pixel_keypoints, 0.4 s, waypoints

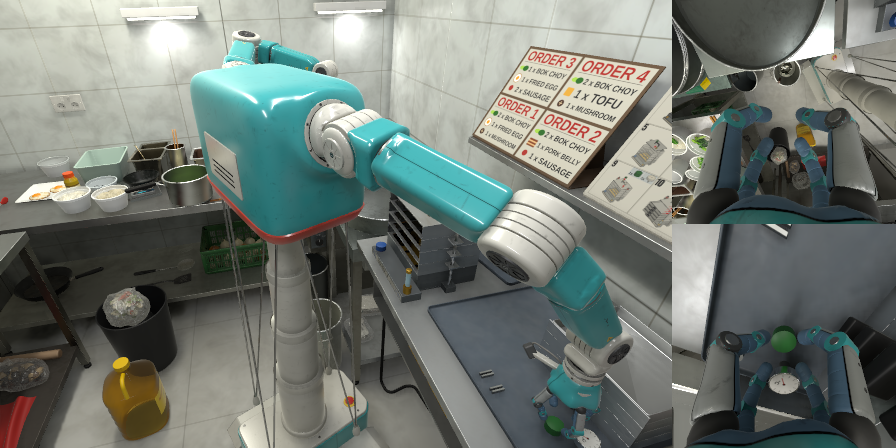R 430 368 723, 2 86 52, 99 4 -10, 44, tips 0 -29 123, 29 0 123, 0 29 123, -28 0 123. L -30 -315 1346, 2 86 52, 75 33 -57, 40, tips 0 26 123, 26 0 123, 0 -27 123, -27 0 123. Base. Camera 746, -2 -86 -52

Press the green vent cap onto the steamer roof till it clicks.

R734736525697792524735796523t500500500i500500500m500501500r500500500 L490316500496370502486365498t500500500i501500500m500500500r500500500 B500500500
